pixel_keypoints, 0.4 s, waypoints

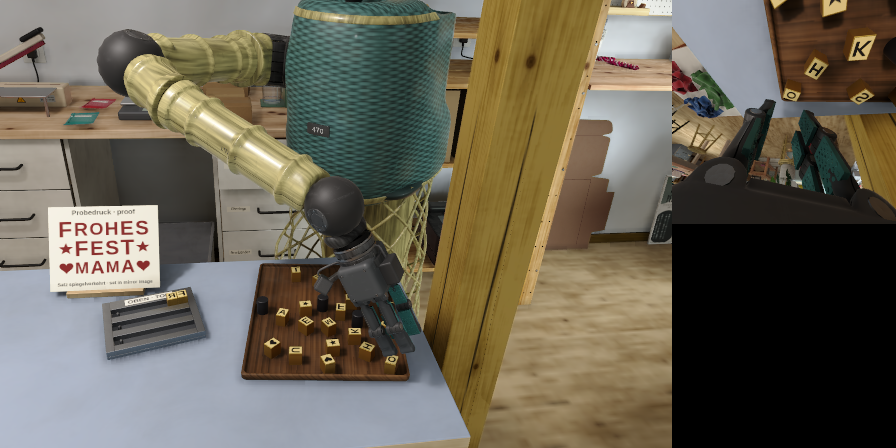R 98 172 829, 44 86 27, 33 -44 84, 34. Base. Camera 1460, 4 -88 -47

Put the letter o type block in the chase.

R541570477560678504559650499 B500500501
